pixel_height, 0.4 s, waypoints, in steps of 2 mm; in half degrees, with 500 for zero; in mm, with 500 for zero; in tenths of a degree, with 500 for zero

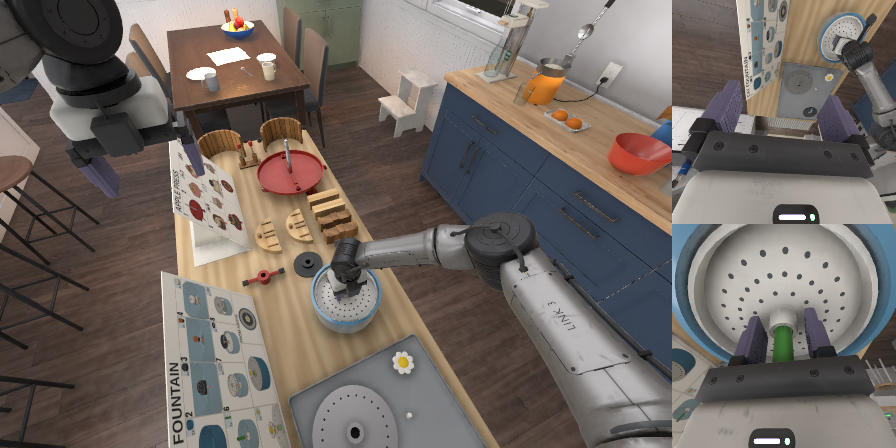R 30 749 371, 0 100 0, 92 0 38, 47. L -236 241 289, 0 100 0, 92 0 38, 94. Base. Camera 1700, 0 77 64, 100 0 0

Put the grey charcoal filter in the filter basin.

R346284491500500500500 L154170729 B500500500
